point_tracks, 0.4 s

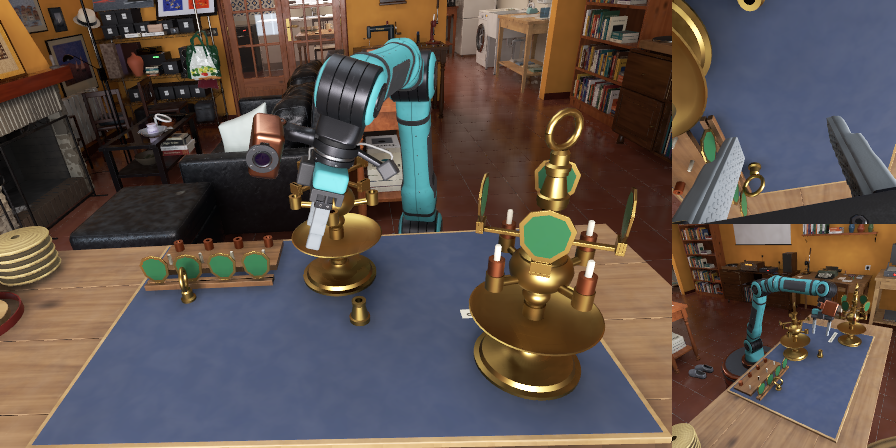R -35 9 708, -24 86 45, 3 47 -88, 64. Base. Camera 1405, -8 -88 -47
0: (331.3, 159.5, 0.654)
1: (313.5, 216.6, 0.745)
2: (313.0, 242.0, 0.671)
base: (0.000, 0.000, 0.000)

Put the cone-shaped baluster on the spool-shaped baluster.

0: (379.4, 226.5, 0.682)
1: (370.7, 267.2, 0.786)
2: (347.5, 293.5, 0.724)
